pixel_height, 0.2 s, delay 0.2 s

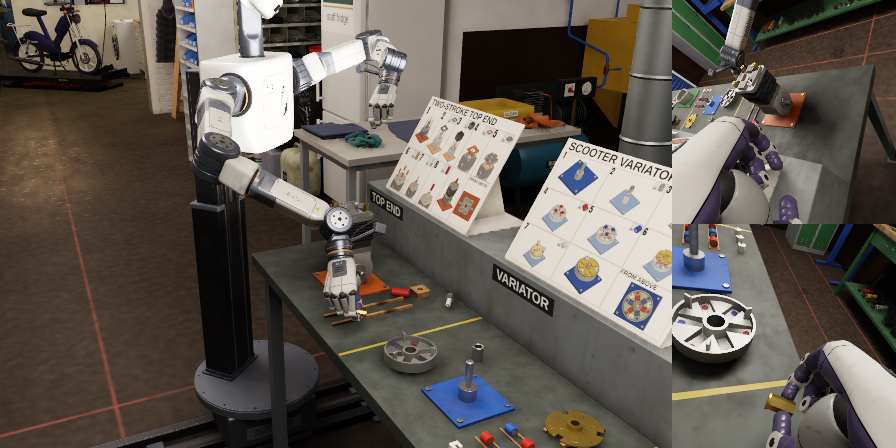R 46 737 1304, 27 96 -5, -17 -1 -99, 2, tips 17 34 106, 18 58 108, 7 44 67, -10 41 60, -22 40 54. L 125 466 2006, -1 100 0, 36 0 93, 15, tips 17 -26 106, 17 -68 107, 7 -43 74, -10 -40 66, -22 -40 59. Base. Camera 787, 0 36 93, 100 1 0

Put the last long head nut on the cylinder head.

R355274127499456543498t500502499i500498499m500500499r500500500l500500499 L376128322500500500499t500500500i500500500m500500500r500500500l500500500 B500500500
